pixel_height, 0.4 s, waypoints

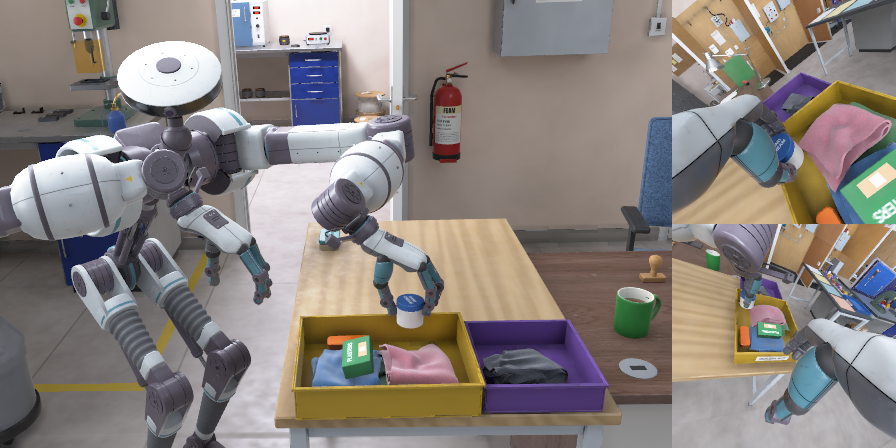R -209 572 1142, 6 99 9, 85 0 -53, 100, tips 21 -2 153, 30 118 155, 6 119 155. L 127 649 1173, 12 99 -3, -97 13 18, 46, tips 21 -25 153, 30 -92 155, 6 -91 155. Base. Camera 757, -1 37 93, 100 3 0

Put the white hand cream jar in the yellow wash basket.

R237283185500500500501t500499500i500500500m500500500 L407310098500499500485t501487498i499510499m499504499 B500500500
